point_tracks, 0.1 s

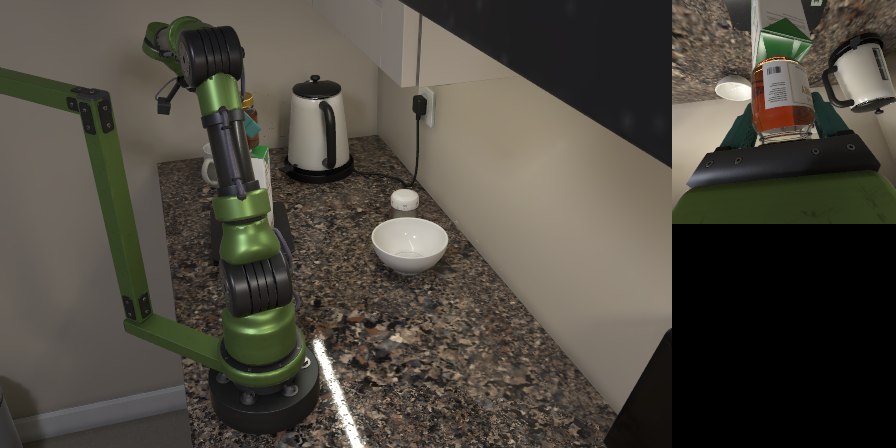R -174 -198 1282, 58 54 61, -38 -48 79, 72. Camera 763, -1 -86 -52
0: (201.4, 79.1, 1.209)
1: (251.7, 129.5, 1.245)
2: (238.7, 112.7, 1.318)

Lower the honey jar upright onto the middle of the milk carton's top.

0: (201.5, 79.5, 1.209)
1: (253.3, 131.9, 1.237)
2: (237.4, 111.3, 1.327)
